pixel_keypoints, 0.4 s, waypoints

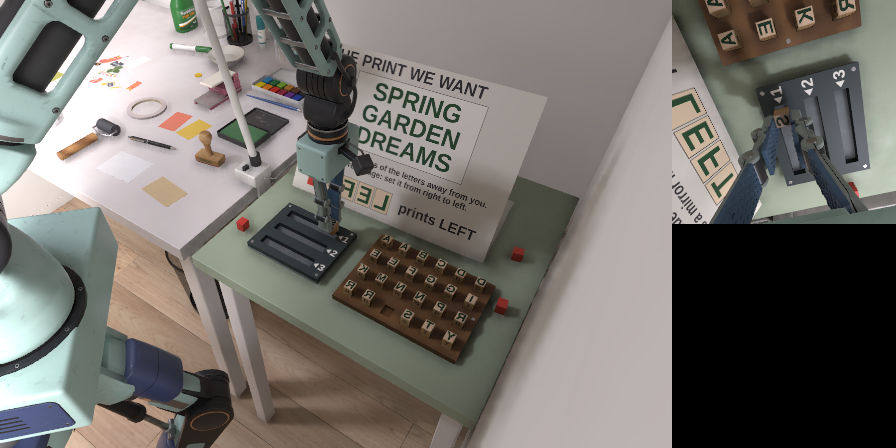R -11 -13 879, 1 71 70, -55 59 -59, 17. Base. Camera 673, -1 -70 -71

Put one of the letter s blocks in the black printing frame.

R493421513496492506490502518 B500500500
